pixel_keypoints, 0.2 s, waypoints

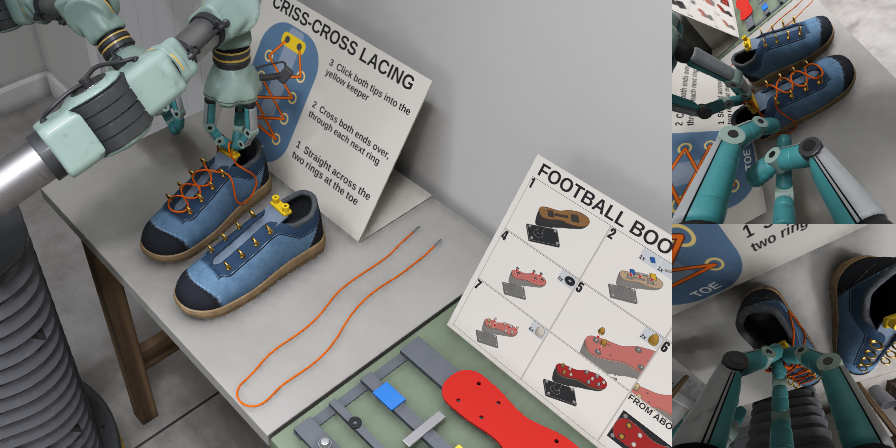R -171 -138 1385, -4 79 61, -18 60 -78, 2, tips 0 -10 146, 4 4 144, -12 0 146. L -283 -168 1405, 56 83 6, -72 52 -45, 21, tips 0 -28 101, 12 -7 146, -12 -7 147. Base. Camera 1000, 0 -72 -70

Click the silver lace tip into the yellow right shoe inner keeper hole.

R396282500402369504395386495t500495500i511505502m497506500 L295266500324363499346343501t500499502i500500500m500500500 B500500500
